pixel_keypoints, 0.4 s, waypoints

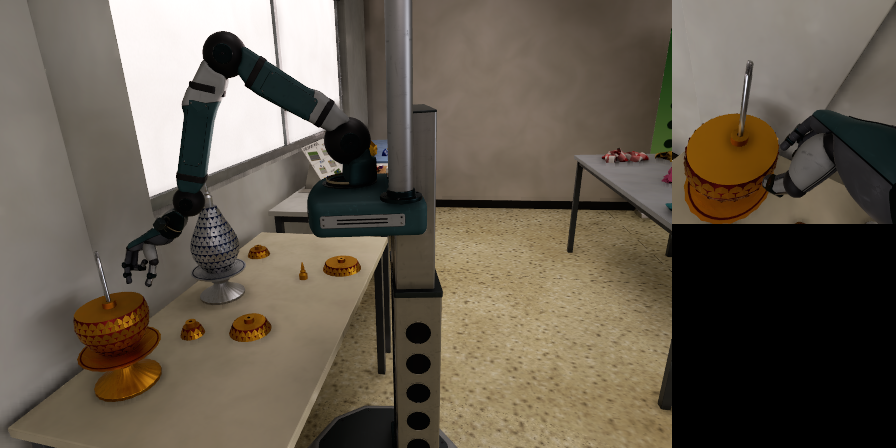R -495 140 1054, -9 100 -4, -94 -7 32, 28, tips 15 17 124, 15 77 126, 6 44 74. Base. Camera 677, -6 -95 -31

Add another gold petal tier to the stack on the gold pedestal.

R364493600362558602351553609t500500500i500500500m500500499 B500500500
